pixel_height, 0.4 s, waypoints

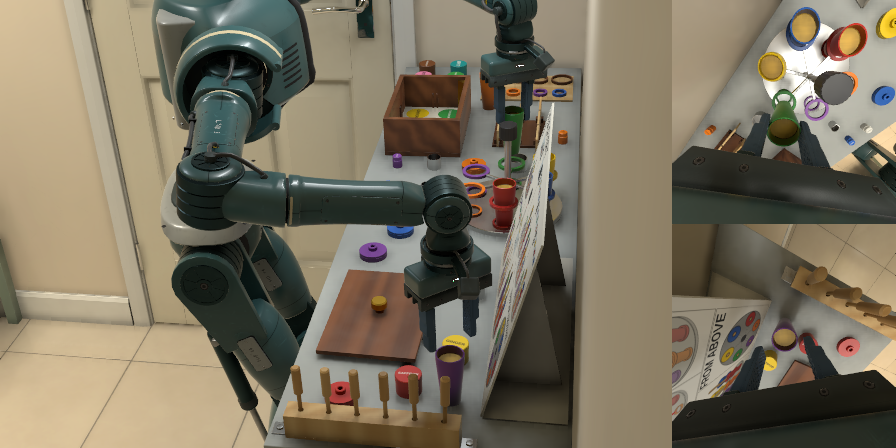R 89 889 1161, 1 100 1, -89 1 -45, 54. L 261 848 1755, -1 100 0, -96 -1 -28, 39. Base. Camera 1009, -4 52 86, 100 8 0

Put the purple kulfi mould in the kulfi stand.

R448337113 L511136114500500500490 B500500500
